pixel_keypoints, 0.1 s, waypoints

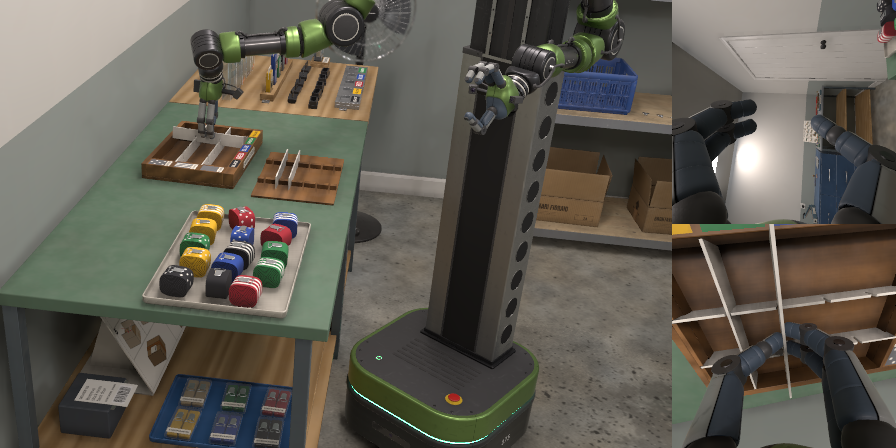R -335 -242 2214, -12 94 33, -13 31 -94, 0, tips 0 -7 144, 12 7 146, -12 7 146. L 266 -250 1675, -68 12 -72, -10 96 25, 55, tips 0 37 135, 12 -35 135, -12 -36 136. Base. Camera 845, 7 -89 -44

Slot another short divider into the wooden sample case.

R374295501373361501370364501t500518490i500485493m500485493 L664310500629337499635285500t500500500i500500500m500500500 B500500500
